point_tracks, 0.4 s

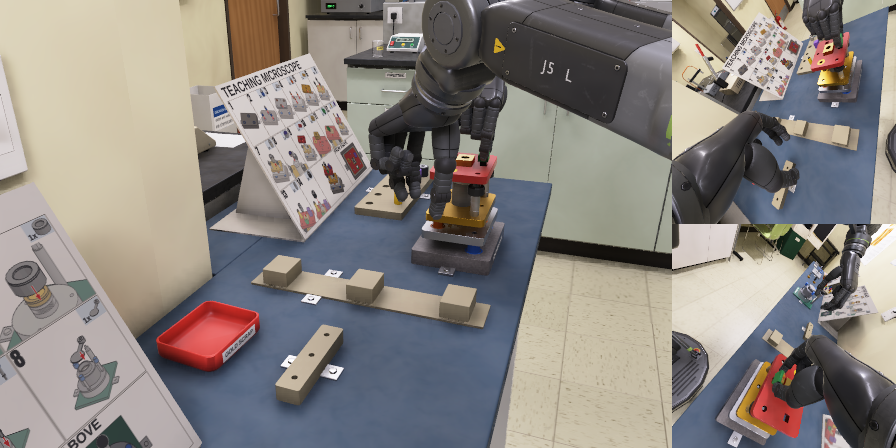R 232 -117 918, 2 92 40, -34 38 -86, 7, tips 15 32 124, 15 62 125, 7 45 65, -10 41 58, -22 41 52. L 96 -30 662, 2 92 40, 38 36 -85, 45, tips 15 -17 124, 24 -77 126, 6 -77 125, -10 -40 66, -21 -39 60. Base. Camera 439, -2 -92 -40
0: (490.8, 68.7, 0.870)
1: (485.7, 145.4, 0.929)
2: (483.5, 150.1, 0.906)
3: (0.015, 0.032, 0.124)
4: (0.015, 0.062, 0.125)
5: (0.007, 0.045, 0.065)
6: (-0.010, 0.041, 0.058)
7: (-0.022, 0.041, 0.052)
10: (424.5, 87.7, 0.614)
11: (436.1, 205.6, 0.634)
12: (406.6, 186.9, 0.690)
13: (0.015, -0.017, 0.124)
14: (0.024, -0.077, 0.126)
15: (0.006, -0.077, 0.125)
16: (-0.010, -0.040, 0.066)
17: (-0.021, -0.039, 0.060)
base: (0.000, 0.000, 0.000)

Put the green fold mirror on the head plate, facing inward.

0: (490.6, 74.4, 0.873)
1: (485.2, 151.1, 0.930)
2: (483.6, 154.7, 0.912)
3: (0.016, 0.039, 0.122)
4: (0.016, 0.056, 0.124)
6: (-0.011, 0.042, 0.058)
7: (-0.021, 0.040, 0.053)
10: (424.3, 87.8, 0.614)
11: (435.9, 205.8, 0.634)
12: (406.3, 186.9, 0.690)
14: (0.024, -0.076, 0.125)
